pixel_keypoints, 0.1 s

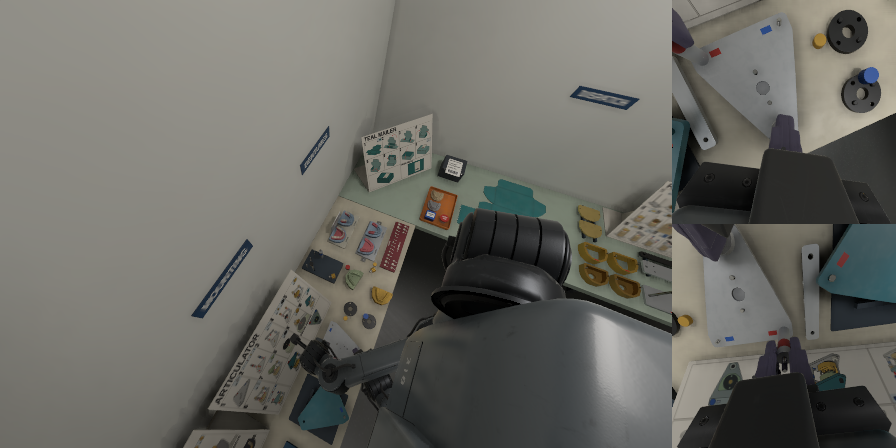R -58 473 814, 0 47 88, -37 82 -44, 17. L 78 488 846, -21 13 97, 86 -45 25, 0. Base. Camera 1018, 0 -48 -88

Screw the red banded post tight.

R481694499486682502480703496 L531714503523687504516695501 B500500500
